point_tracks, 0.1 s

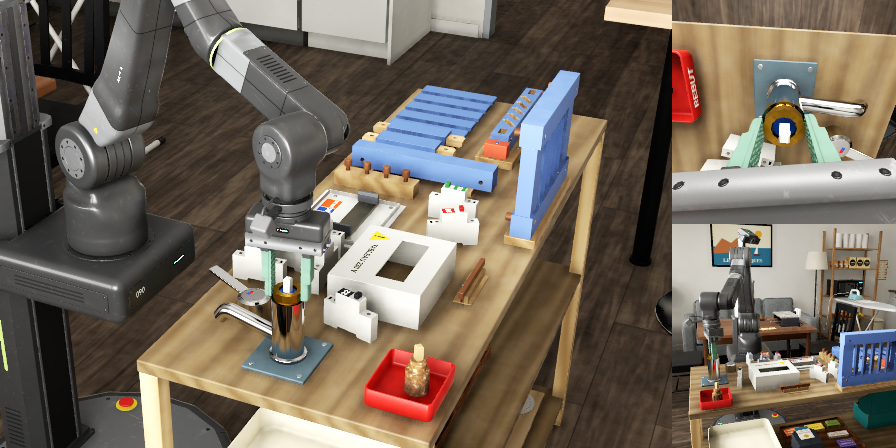R -68 92 1537, -2 88 47, -97 -14 22, 42. Base. Camera 1773, 2 -88 -47
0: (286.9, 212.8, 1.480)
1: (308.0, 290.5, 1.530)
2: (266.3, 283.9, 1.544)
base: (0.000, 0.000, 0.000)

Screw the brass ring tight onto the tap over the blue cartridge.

0: (287.0, 212.7, 1.480)
1: (311.6, 291.4, 1.528)
2: (263.0, 282.8, 1.546)
